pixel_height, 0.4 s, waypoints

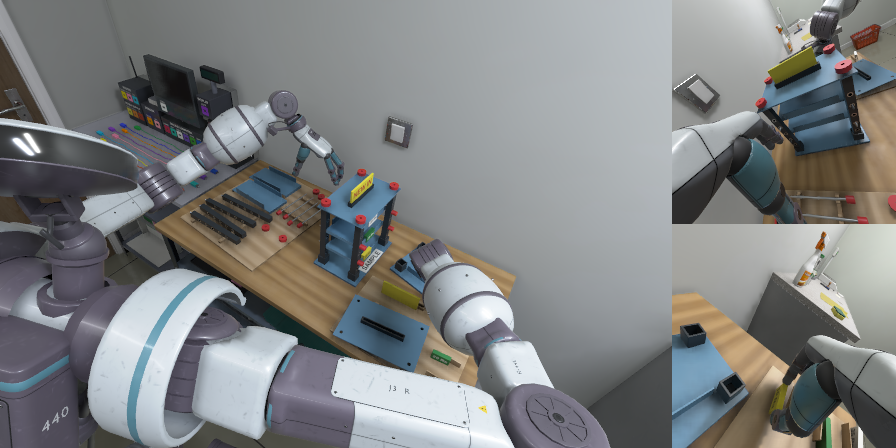R 372 845 537, 0 100 0, 90 0 -44, 27, tips 21 25 153, 22 91 155, 9 54 93. L -31 687 992, -1 100 0, -97 -1 23, 119, tips 21 14 152, 30 -130 154, 6 -130 154. Base. Camera 890, 3 67 74, 100 -5 0

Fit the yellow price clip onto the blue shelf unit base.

R455323046500500500484t501513498i502486498m500499496 B500500500
